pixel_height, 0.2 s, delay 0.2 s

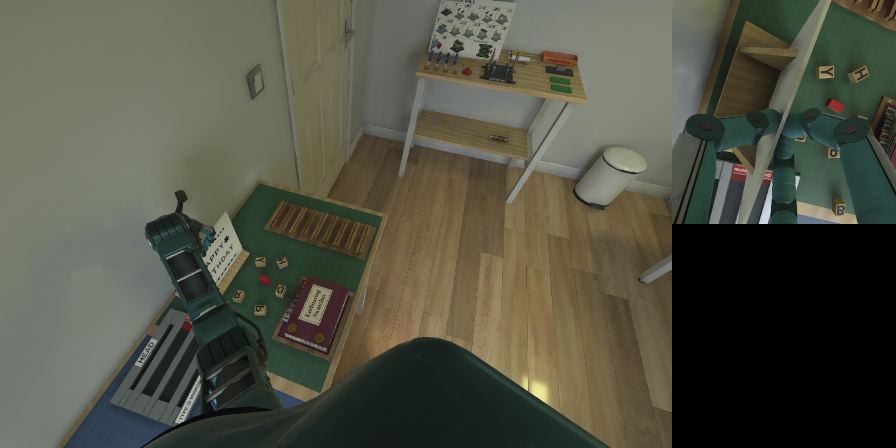R -346 673 463, 12 92 37, 88 7 -47, 0, tips 0 -11 149, 4 2 146, -6 4 147. Base. Head -52 52. Camera 870, 0 78 62, 100 0 0

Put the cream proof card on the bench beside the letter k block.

R202240211500500500526t500525483i474485477m528484475 B500500500
